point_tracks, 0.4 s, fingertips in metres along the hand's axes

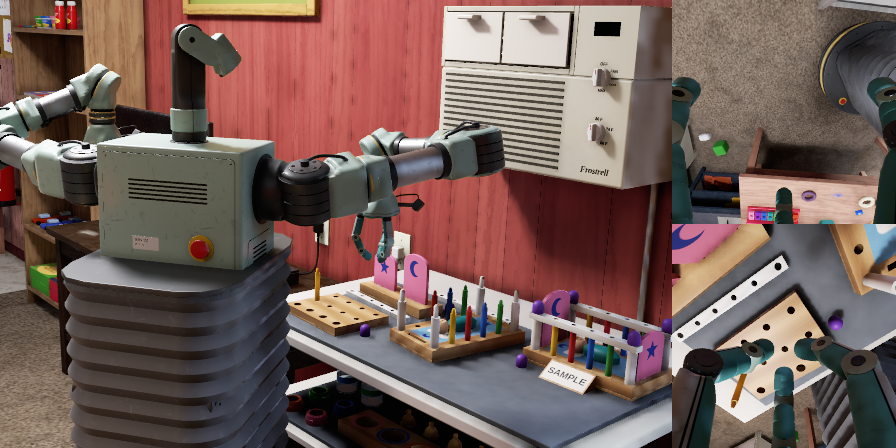R 91 68 1925, -2 97 22, -50 18 -84, 21, tips 0 -18 146, 16 10 147, -16 9 146. L -540 -86 2001, -2 97 22, 97 8 -25, 142, tips 0 82 147, 71 -41 147, -71 -41 147. Base. Camera 669, 2 -97 -23
0: (377.2, 200.8, 1.898)
1: (379.9, 251.3, 1.942)
2: (371.5, 255.2, 1.908)
3 thumb: (0.000, -0.018, 0.146)
4 index: (0.016, 0.010, 0.147)
5 middle: (-0.016, 0.009, 0.146)
10: (102.0, 135.1, 1.974)
11: (135.4, 188.8, 1.981)
12: (73.0, 183.9, 2.021)
13 thumb: (0.000, 0.082, 0.147)
14 index: (0.071, -0.041, 0.147)
15 middle: (-0.071, -0.041, 0.147)
base: (0.000, 0.000, 0.000)

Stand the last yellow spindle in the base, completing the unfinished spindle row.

0: (333.4, 198.4, 1.960)
1: (336.7, 247.4, 2.004)
2: (327.8, 251.1, 1.970)
3 thumb: (0.000, -0.018, 0.147)
10: (102.0, 135.1, 1.974)
11: (135.5, 188.8, 1.981)
12: (73.1, 183.9, 2.021)
